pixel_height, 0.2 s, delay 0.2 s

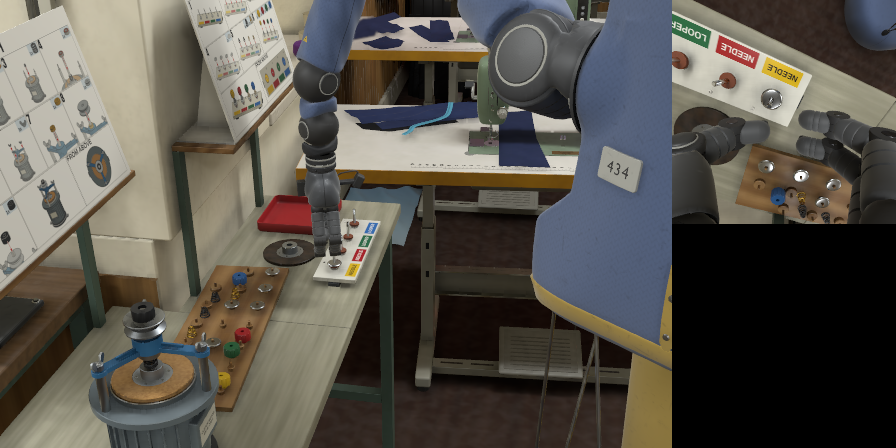R -56 856 1643, 0 100 1, 11 1 -99, 28, tips 0 -26 159, 15 24 161, -15 24 160. Base. Camera 936, -2 44 90, 100 4 0

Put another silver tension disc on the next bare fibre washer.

R294269076500508500499t500500500i500500500m500500501 B500500500
